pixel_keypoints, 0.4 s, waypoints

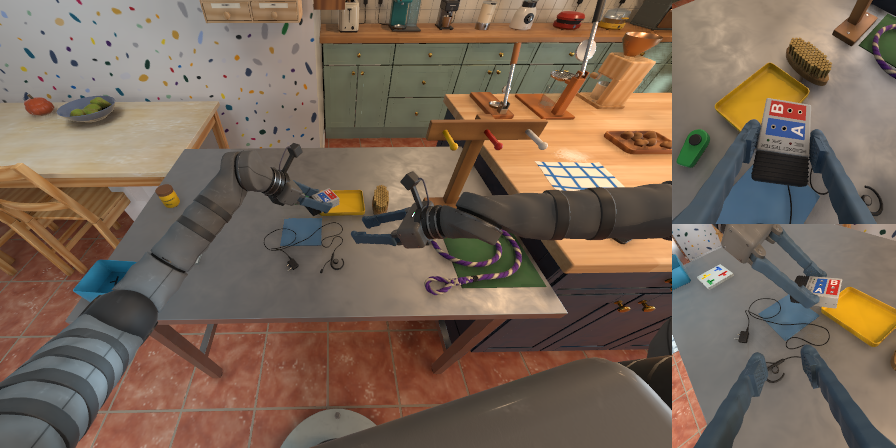R 67 13 615, -69 9 72, 52 -63 58, 40. L -47 -68 745, 59 17 79, 56 61 -56, 54. Camera 606, 0 -68 -74

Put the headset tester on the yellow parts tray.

R573500499522519500534495499 L471435602504461593492444582
